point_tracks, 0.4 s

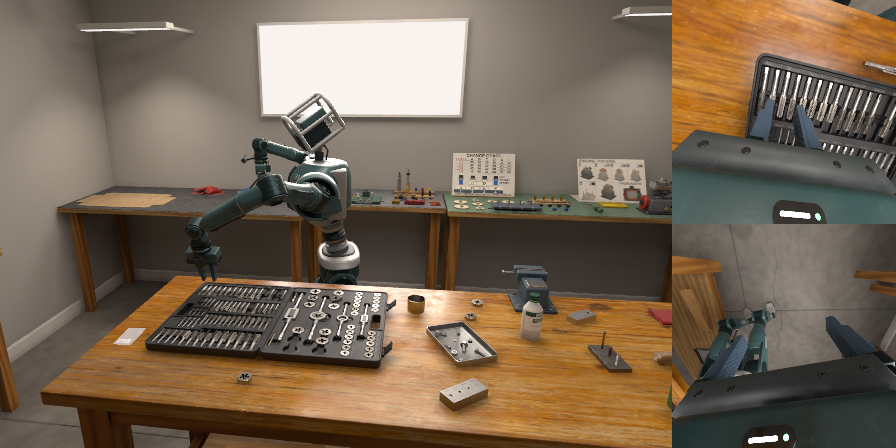R -361 -179 2364, 1 96 28, -6 -28 96, 110. L -448 187 1705, 5 84 55, 99 4 -15, 28. Base. Camera 756, -1 -96 -29
0: (260.1, 162.1, 2.330)
1: (260.2, 189.3, 2.302)
2: (262.4, 183.7, 2.426)
10: (201.3, 248.7, 1.639)
11: (214.5, 276.4, 1.701)
12: (201.6, 275.7, 1.708)
base: (0.000, 0.000, 0.000)

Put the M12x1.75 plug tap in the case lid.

0: (260.0, 162.1, 2.330)
1: (260.1, 189.3, 2.302)
2: (262.4, 183.7, 2.426)
10: (201.3, 248.7, 1.639)
11: (214.5, 276.5, 1.701)
12: (201.6, 275.7, 1.708)
base: (0.004, -0.021, 0.085)
